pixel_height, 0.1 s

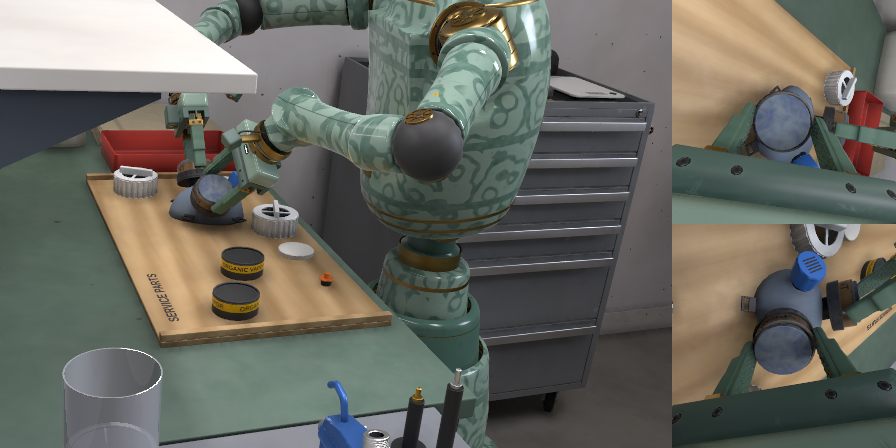R -195 492 1515, 23 82 -53, 24 -58 -78, 64. L -145 488 1399, -61 73 30, -32 -57 76, 64. Base. Camera 570, 4 35 93, 99 -11 0

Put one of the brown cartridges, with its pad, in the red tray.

R195162085500500500488 L215188081500500500486 B500500500
